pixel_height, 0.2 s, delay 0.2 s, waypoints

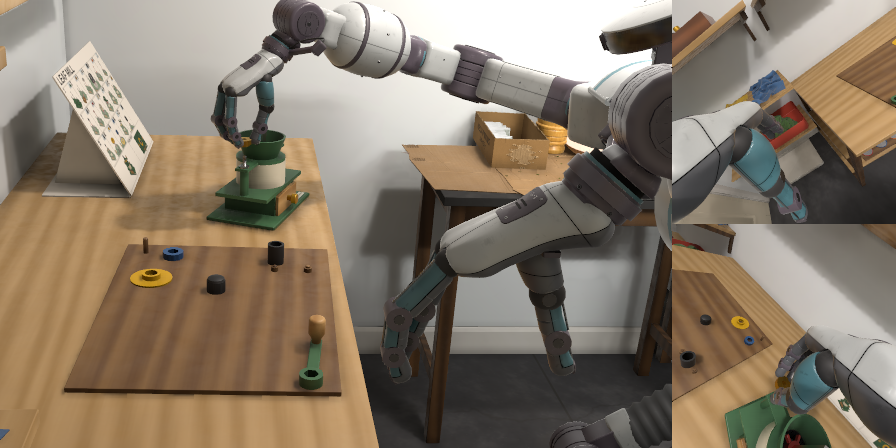R -156 473 1639, -1 100 0, -89 -1 -45, 18, tips 22 38 153, 34 76 155, 8 77 155. L 145 375 652, 0 100 0, 100 0 4, 119, tips 21 13 152, 30 -130 154, 6 -130 154. Base. Camera 665, 2 37 93, 100 -5 0

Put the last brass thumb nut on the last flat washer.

R245141175500498499486t501511496i499494498m500495498 L480354289500500500500 B500500500
